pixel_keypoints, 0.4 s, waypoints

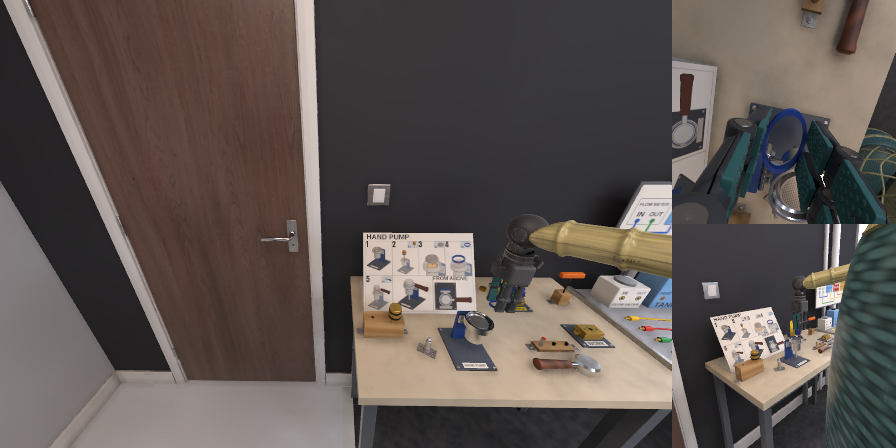R 485 227 698, 1 90 43, -9 43 -90, 34. Base. Camera 1483, 0 -91 -42

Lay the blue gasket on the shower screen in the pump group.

R657577459644621454645637470 B500500500
